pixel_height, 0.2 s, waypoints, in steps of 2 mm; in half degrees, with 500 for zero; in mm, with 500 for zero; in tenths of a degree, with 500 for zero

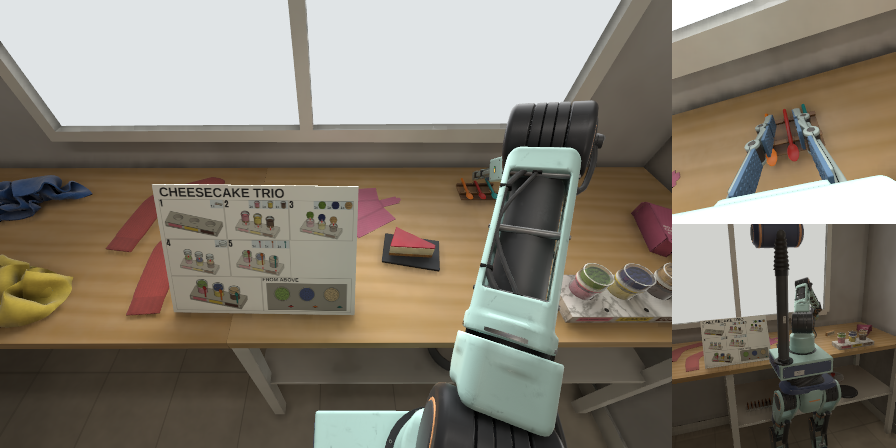R 458 605 753, -1 70 71, 100 1 0, 32. Base. Camera 1535, 0 74 67, 100 0 0

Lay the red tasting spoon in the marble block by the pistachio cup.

R481180454500501500490 B500500500
